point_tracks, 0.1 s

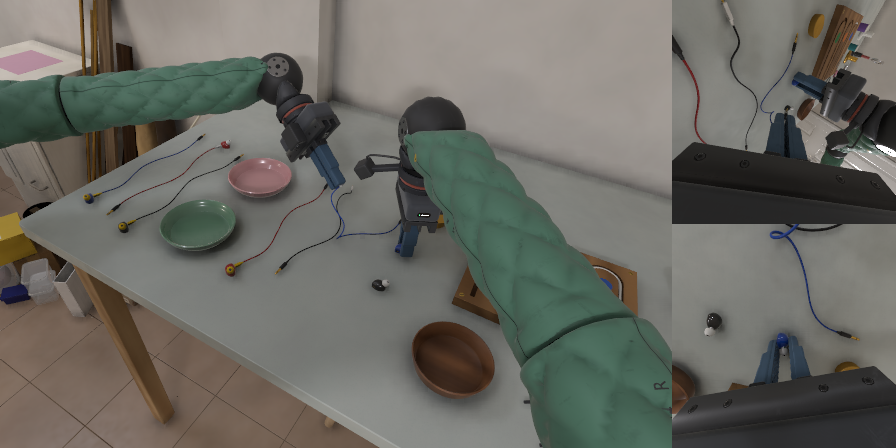R 117 35 682, -6 78 63, 0 -63 78, 15. L -1 -75 699, 49 87 -11, 52 -39 -76, 3. Camera 484, 6 -75 -66
0: (418.4, 183.9, 0.606)
1: (406.5, 251.0, 0.668)
2: (403.7, 237.1, 0.695)
10: (301.1, 120.4, 0.712)
11: (338.2, 176.0, 0.690)
12: (331.2, 182.2, 0.707)

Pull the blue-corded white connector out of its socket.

0: (418.1, 186.4, 0.609)
1: (405.6, 249.9, 0.677)
2: (404.0, 241.8, 0.692)
10: (298.5, 118.5, 0.714)
11: (334.9, 174.3, 0.693)
12: (328.9, 179.8, 0.709)
